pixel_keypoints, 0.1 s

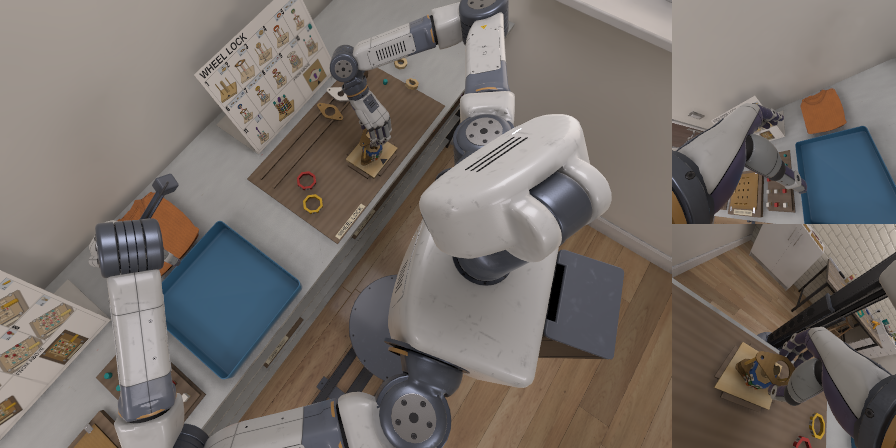R 107 -266 1059, -2 39 92, 77 60 -24, 49, tips 16 14 125, 21 78 125, 4 78 125, -13 72 122, -28 75 109. L -349 48 672, 3 33 94, 94 32 -15, 96, tips 15 12 123, 21 -106 124, 4 -106 125, -13 -107 122, -28 -104 102. Base. Camera 1880, -3 -33 -94

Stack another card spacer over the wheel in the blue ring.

R542321502529357500545371503t500507500i500496499m500498499r500500500l500500500 L269506501
